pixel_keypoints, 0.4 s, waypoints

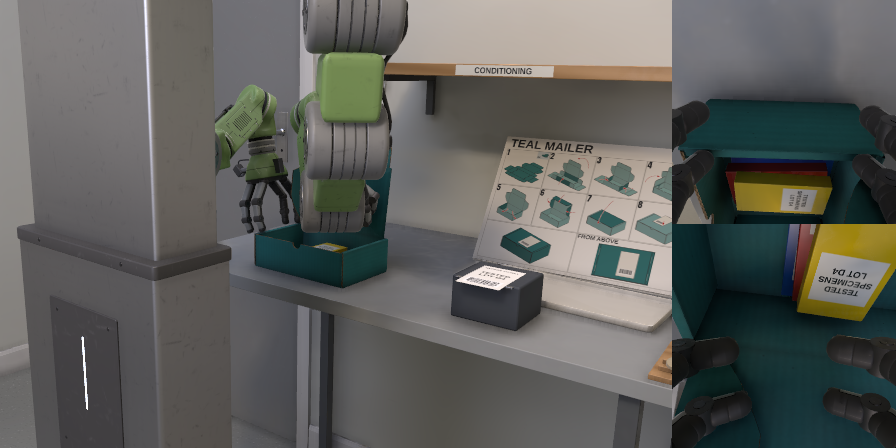R 29 -6 1438, 27 79 56, -86 -6 51, 49, tips 19 -33 131, 18 32 131, -18 32 131, -18 -29 130. L -136 -5 1504, 15 98 8, 61 -16 78, 96, tips 18 56 147, 18 -56 147, -18 -57 147, -18 57 146. Base. Camera 1211, 2 -98 -22

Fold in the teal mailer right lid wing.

R500430465530502470502503464t500500500i500500500m500500500r500497501 L429422501453498499419510502t500500500i500500500m500504501r500503500 B500500500
